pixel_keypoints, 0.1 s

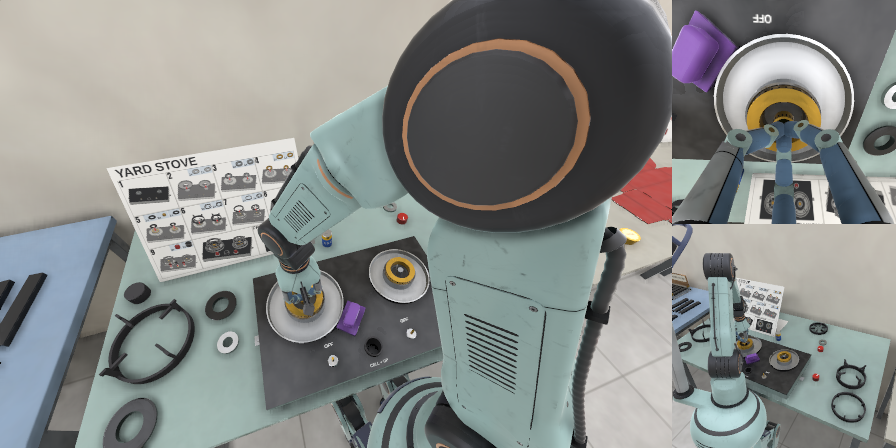R -82 172 615, 0 64 77, -98 -13 12, 0, tips 0 -7 146, 6 3 146, -6 3 147. Base. Head -28 49. Camera 684, 0 -65 -76

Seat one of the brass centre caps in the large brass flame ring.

R461570516481609508452601519t500538465i458476446m543475444 B500500500
